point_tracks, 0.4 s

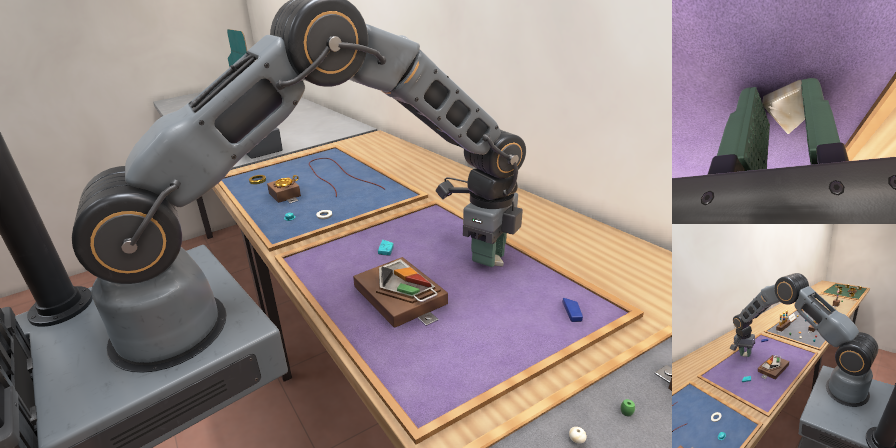R 270 50 811, 11 87 47, 67 -42 62, 27. Base. Camera 477, -11 -87 -47
0: (490.9, 189.9, 0.754)
1: (481.2, 257.7, 0.796)
2: (493.5, 245.4, 0.826)
base: (0.000, 0.000, 0.000)

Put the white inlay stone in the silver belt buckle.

0: (489.2, 179.4, 0.744)
1: (479.3, 248.0, 0.788)
2: (492.1, 237.3, 0.814)
